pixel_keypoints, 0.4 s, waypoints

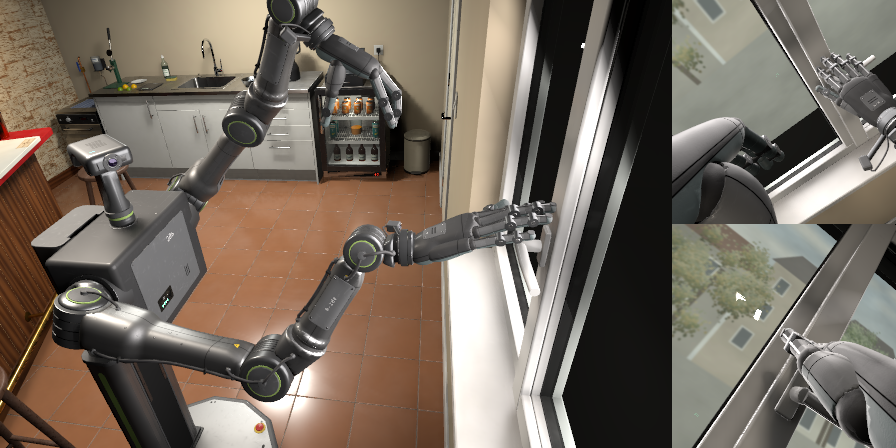R 298 64 785, 86 50 13, 48 -68 -55, 33, tips 66 124 89, 31 166 121, 5 182 122, -21 172 115, -48 146 102. L 45 -209 893, 7 84 53, -98 -4 19, 114, tips 18 13 147, 25 -124 148, 5 -124 149, -15 -125 145, -33 -123 122. Camera 1917, -7 -84 -53

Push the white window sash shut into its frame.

R608517476653584482676554477t500500500i500503496m499501499r500500500l500499500 L519250501490344501556343501
